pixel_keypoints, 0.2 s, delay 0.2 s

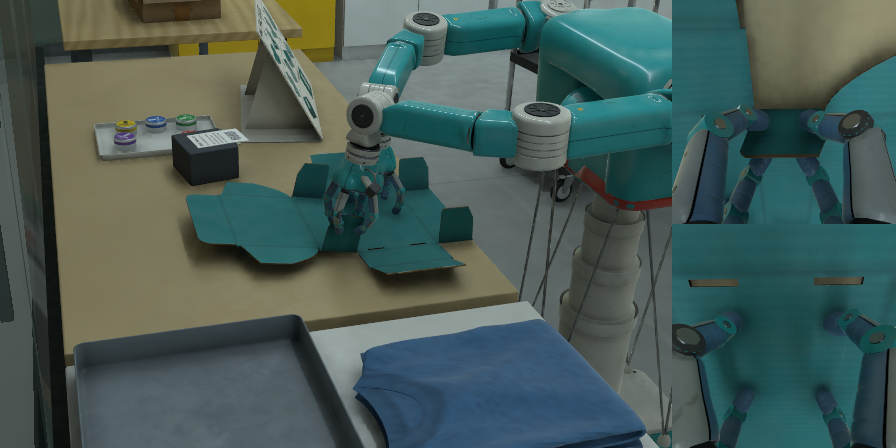R 74 -43 1898, -2 90 44, 86 24 -44, 87, tips 0 -50 123, 48 0 122, 0 50 123, -47 0 123. L 19 0 1708, -20 90 40, -49 27 -83, 36, tips 0 25 123, 25 0 123, 0 -24 123, -25 0 123. Base. Camera 1629, 2 -89 -45

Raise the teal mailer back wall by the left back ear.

R539397505515471504558488506t500501500i502500503m500499500r492500501 L523408500503505502516494498t500494500i494500500m500506500r507500501
